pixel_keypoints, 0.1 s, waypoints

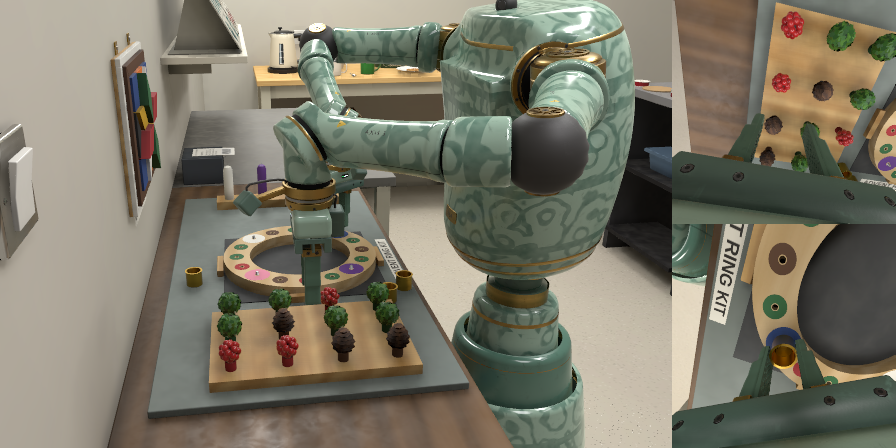R 1 -3 1374, 0 93 37, -72 25 -64, 29. L -35 85 918, 0 93 37, -12 -36 92, 48. Base. Camera 557, 0 -93 -36

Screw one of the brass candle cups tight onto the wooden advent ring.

R500414500504496489495497511 L473469500 B500499500
